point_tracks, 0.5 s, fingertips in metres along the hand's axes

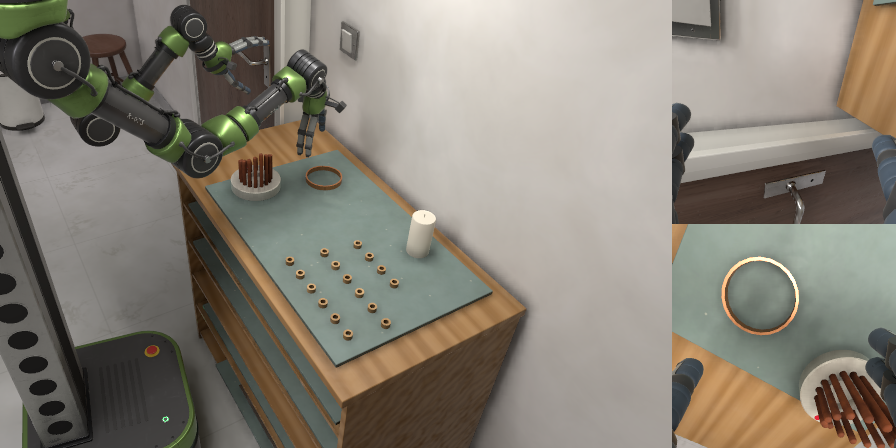R -61 -232 1558, -7 77 63, -32 58 -75, 120, tips 0 -69 145, 12 68 147, -12 68 147. L -233 -449 1639, 74 0 67, -37 84 40, 126, tips 0 75 145, 12 -74 147, -12 -74 147. Base. Camera 1825, 6 -77 -63
0: (314.4, 96.6, 1.482)
1: (321.4, 125.4, 1.610)
2: (303.0, 149.7, 1.506)
3 thumb: (0.000, -0.069, 0.145)
4 index: (0.012, 0.068, 0.147)
5 middle: (-0.012, 0.068, 0.147)
10: (215.7, 56.8, 1.558)
11: (245.1, 89.0, 1.668)
12: (261.1, 40.2, 1.609)
13 thumb: (0.000, 0.075, 0.145)
14 index: (0.012, -0.074, 0.147)
15 middle: (-0.012, -0.074, 0.147)
base: (0.000, 0.000, 0.000)

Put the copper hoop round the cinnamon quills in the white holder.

0: (319.9, 107.9, 1.515)
1: (323.4, 134.5, 1.644)
2: (312.2, 160.5, 1.537)
3 thumb: (0.000, -0.069, 0.146)
4 index: (0.012, 0.068, 0.146)
10: (215.9, 56.8, 1.558)
11: (245.2, 89.0, 1.668)
12: (261.2, 40.2, 1.609)
